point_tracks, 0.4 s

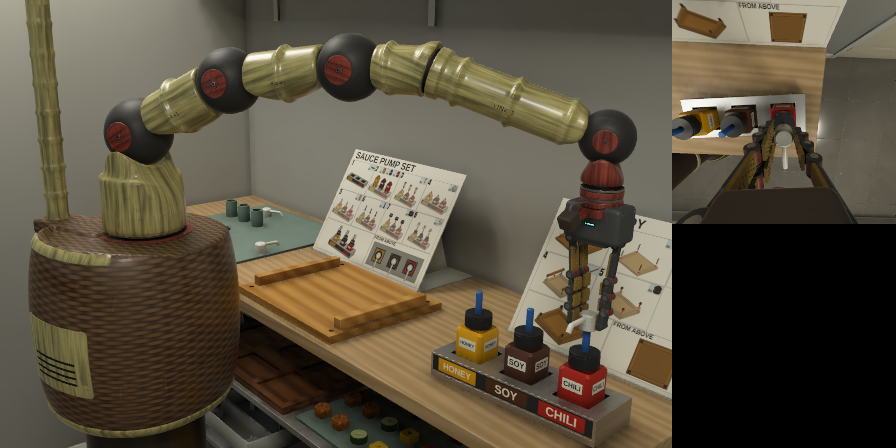R 397 140 1220, 0 96 28, 67 21 -72, 28. Base. Camera 664, 0 -96 -28
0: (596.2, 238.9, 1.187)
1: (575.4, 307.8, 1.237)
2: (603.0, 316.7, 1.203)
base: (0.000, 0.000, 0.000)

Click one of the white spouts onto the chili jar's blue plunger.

0: (594.1, 251.0, 1.193)
1: (576.2, 320.0, 1.240)
2: (598.2, 327.2, 1.212)
